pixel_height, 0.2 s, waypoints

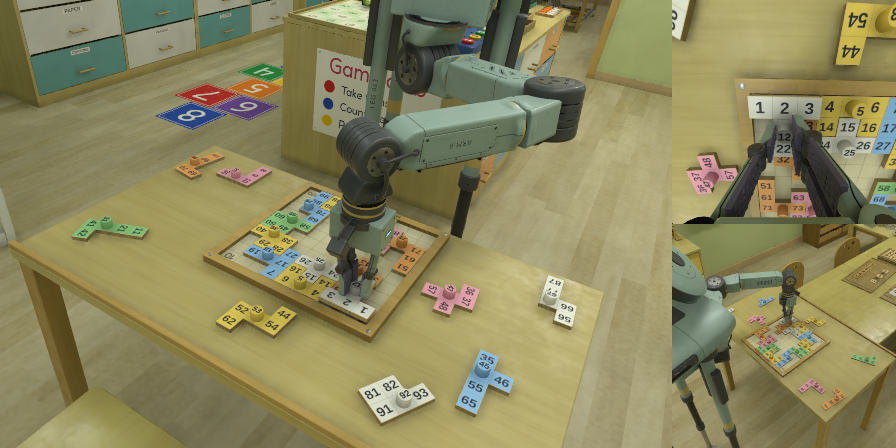R 78 557 655, 4 100 6, -86 0 50, 19. Base. Camera 603, 4 56 83, 100 -8 0

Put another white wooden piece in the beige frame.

R356286037500500500493 B500500500
